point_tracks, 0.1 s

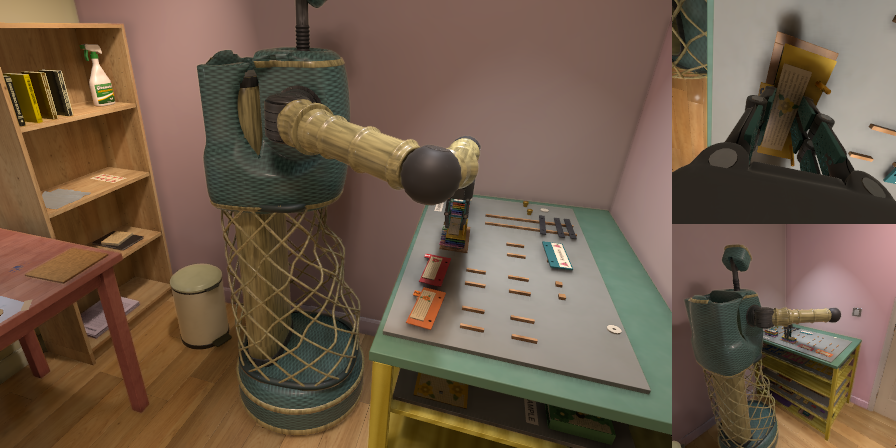R 383 -9 1328, 0 90 43, 95 14 -29, 31. Base. Camera 632, 0 -90 -43
0: (459.4, 184.8, 1.276)
1: (446.2, 218.9, 1.336)
2: (462.8, 221.2, 1.321)
base: (0.000, 0.000, 0.000)

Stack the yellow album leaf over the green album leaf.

0: (459.3, 184.7, 1.277)
1: (444.5, 218.7, 1.337)
2: (464.3, 221.3, 1.320)
